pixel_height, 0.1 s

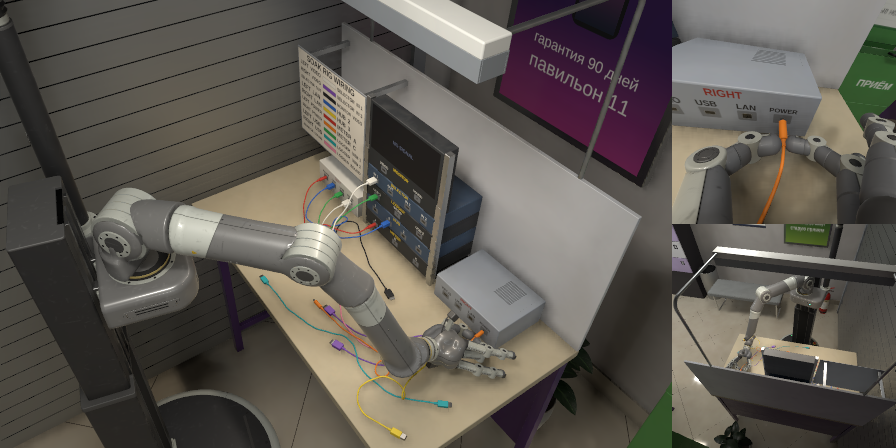R 361 1303 942, 78 41 47, 55 -9 -83, 3, tips 0 -15 158, 30 105 171, 0 12 160, -30 105 171. Camera 1338, 0 69 73, 100 0 0

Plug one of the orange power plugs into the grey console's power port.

R477335037500500500497t500509495i500492504m500486492r500492504
